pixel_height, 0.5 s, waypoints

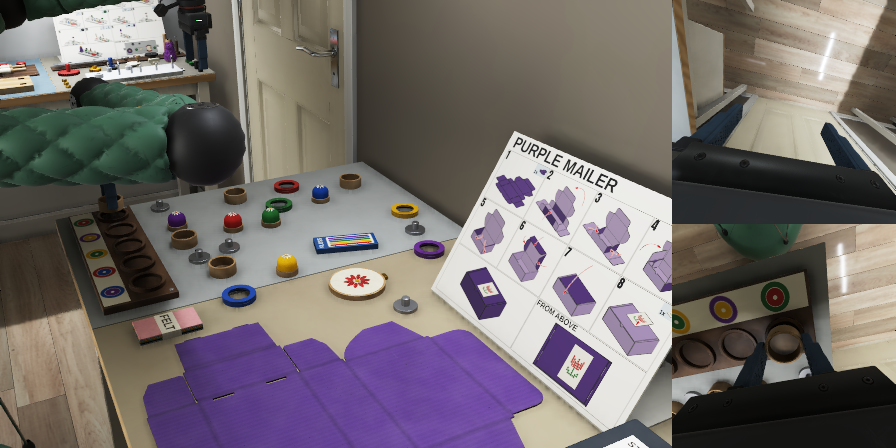R -476 589 1378, 0 100 0, -44 0 90, 49. L -363 414 1862, 0 100 0, -44 0 90, 110. Base. Camera 647, -1 43 90, 100 1 0

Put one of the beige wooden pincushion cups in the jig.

R109198056500500500490 L195059232500500500500 B500500500
